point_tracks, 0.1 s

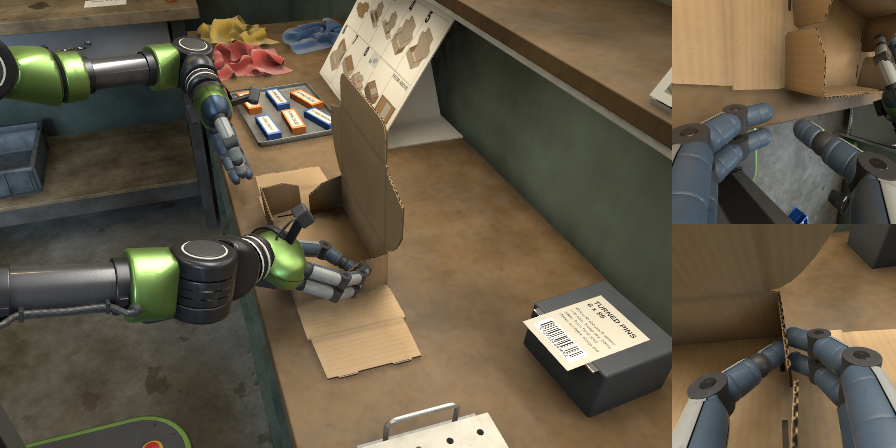R 25 66 771, 86 20 47, 29 57 -77, 0, tips 0 -5 144, 12 8 146, -12 9 146. L -158 -87 934, 39 92 -1, 17 -8 -98, 16, tips 0 16 144, 12 -17 145, -12 -17 146. Base. Camera 554, 0 -80 -60
0: (273.8, 256.2, 0.715)
1: (351.3, 266.8, 0.779)
2: (355.8, 276.0, 0.764)
3: (0.000, -0.005, 0.144)
4: (0.012, 0.008, 0.146)
5: (-0.012, 0.009, 0.146)
10: (211.5, 104.3, 0.935)
11: (239.8, 168.6, 0.916)
12: (239.7, 172.4, 0.952)
13: (0.000, 0.016, 0.144)
14: (0.012, -0.017, 0.145)
15: (-0.012, -0.017, 0.146)
base: (0.000, 0.000, 0.000)

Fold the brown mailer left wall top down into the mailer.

0: (273.2, 262.9, 0.720)
1: (350.1, 272.7, 0.784)
2: (354.7, 282.2, 0.769)
3: (0.000, 0.022, 0.127)
4: (0.012, -0.014, 0.134)
5: (-0.012, -0.016, 0.134)
10: (236.4, 90.6, 0.986)
11: (263.7, 152.7, 0.973)
12: (259.4, 156.8, 1.014)
13: (0.000, 0.021, 0.146)
14: (0.012, -0.020, 0.146)
15: (-0.012, -0.020, 0.147)
